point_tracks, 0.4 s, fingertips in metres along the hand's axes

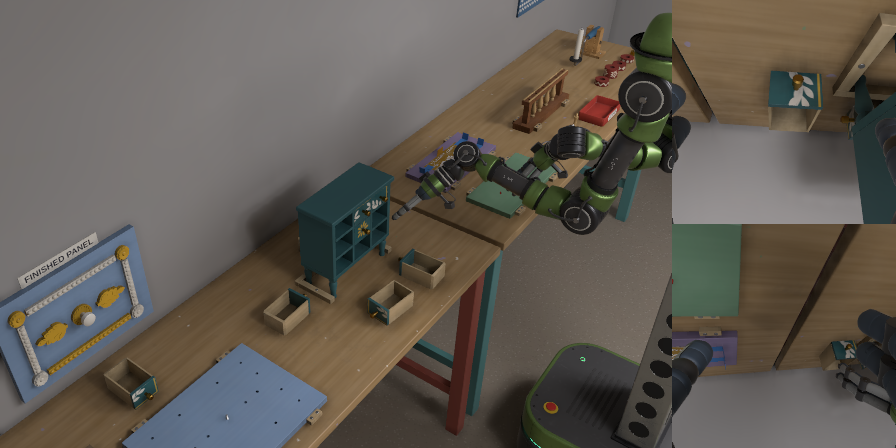R 537 -129 2158, -56 57 60, -36 49 -80, 95, tips 0 -57 145, 12 55 147, -12 56 147. L 216 -57 2136, -49 43 76, -59 48 -65, 124, tips 0 71 145, 12 -70 147, -12 -70 147. Base. Camera 1375, -2 -79 -61
0: (545.7, 154.4, 2.086)
1: (519.0, 171.3, 2.204)
2: (512.8, 188.4, 2.112)
3 thumb: (0.000, -0.057, 0.145)
4 index: (0.012, 0.055, 0.147)
5 middle: (-0.012, 0.056, 0.147)
10: (432.4, 184.5, 2.045)
11: (395.1, 215.2, 2.090)
12: (421.2, 192.5, 2.183)
13 thumb: (0.000, 0.071, 0.145)
14 index: (0.012, -0.070, 0.147)
15 middle: (-0.012, -0.070, 0.147)
base: (0.000, 0.000, 0.000)

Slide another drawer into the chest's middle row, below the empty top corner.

0: (545.7, 154.4, 2.086)
1: (519.0, 171.3, 2.204)
2: (512.8, 188.5, 2.112)
4 index: (0.012, 0.056, 0.147)
5 middle: (-0.012, 0.057, 0.147)
10: (413.0, 186.8, 2.094)
11: (373.5, 213.8, 2.127)
12: (399.1, 195.8, 2.230)
